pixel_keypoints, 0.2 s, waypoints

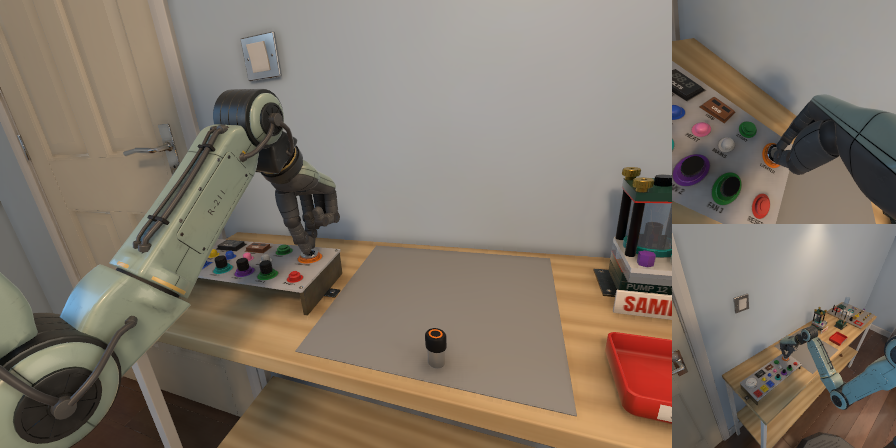R -49 32 653, 12 93 35, 41 -37 83, 0, tips 20 45 148, 22 64 150, 8 53 89, -13 49 80. Camera 333, -12 -93 -35

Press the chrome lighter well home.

R463436505470535501476527508t500499500i500503501m500500501r500499500
